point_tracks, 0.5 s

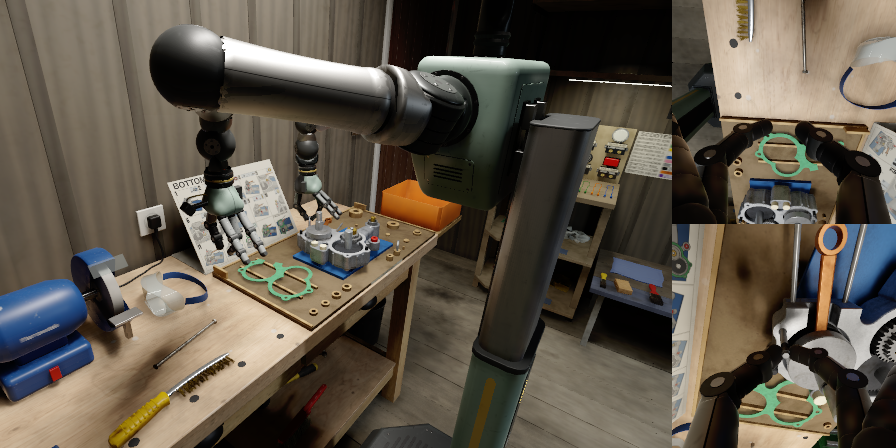R -92 -26 1292, 1 94 34, 98 6 -18, 3, tips 0 -10 144, 23 103 129, 0 11 144, -23 103 129. L -251 50 857, -4 92 40, -79 -27 55, 21, tips 0 20 145, 23 -101 131, 0 -18 146, -23 -102 129. Base. Camera 632, 4 -91 -40
0: (306.7, 181.1, 1.252)
1: (304.7, 215.3, 1.294)
2: (311.3, 215.6, 1.290)
3: (0.000, -0.010, 0.144)
4: (0.023, 0.103, 0.129)
5: (0.000, 0.011, 0.144)
6: (-0.023, 0.103, 0.129)
10: (219.7, 195.1, 0.809)
11: (218.5, 242.4, 0.868)
12: (229.8, 247.9, 0.846)
13: (0.000, 0.020, 0.145)
14: (0.023, -0.101, 0.131)
15: (0.000, -0.018, 0.146)
16: (-0.023, -0.102, 0.129)
base: (0.000, 0.000, 0.000)

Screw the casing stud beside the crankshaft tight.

0: (307.2, 181.5, 1.254)
1: (304.7, 216.5, 1.287)
2: (312.3, 215.0, 1.302)
3: (0.000, -0.013, 0.144)
5: (0.000, 0.016, 0.145)
6: (-0.023, 0.102, 0.129)
10: (219.9, 195.0, 0.809)
11: (218.5, 242.2, 0.869)
12: (230.1, 247.8, 0.846)
14: (0.023, -0.103, 0.128)
16: (-0.023, -0.102, 0.130)
